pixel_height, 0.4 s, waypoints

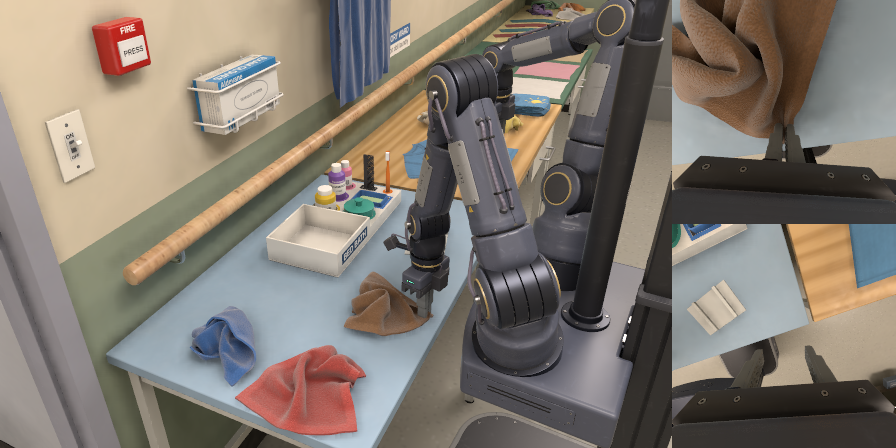R 381 607 1429, 0 100 0, 67 0 74, 58. L 157 814 1013, 0 100 -1, 67 1 74, 4. Base. Camera 830, -2 50 86, 100 4 0

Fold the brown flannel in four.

R491143223 L423306023500500500496
